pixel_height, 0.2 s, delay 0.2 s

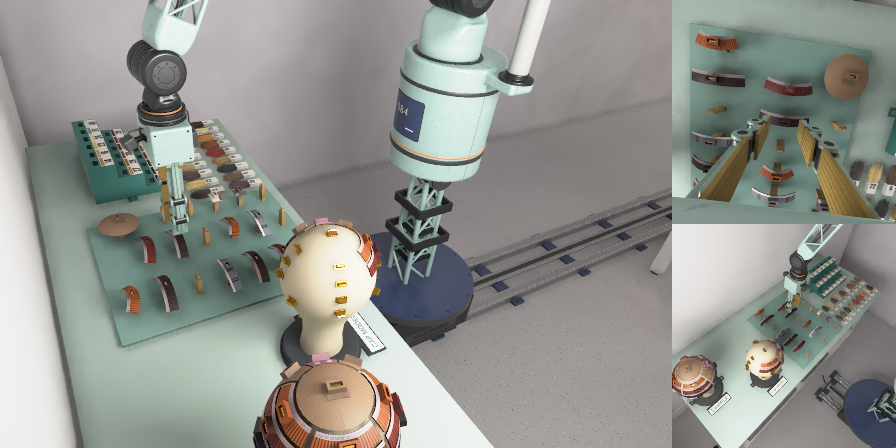R -304 688 931, 0 100 0, -50 0 87, 52. Camera 788, 5 59 81, 100 -8 0

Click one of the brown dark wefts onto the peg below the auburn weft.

R174218092
